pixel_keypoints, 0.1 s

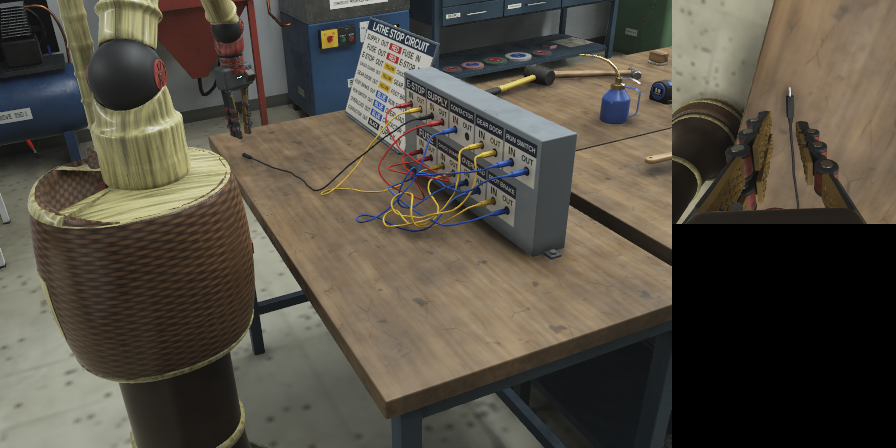R -263 -266 1839, 7 88 47, 74 -36 57, 26. Base. Camera 716, -7 -88 -47

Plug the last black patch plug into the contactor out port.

R401299502
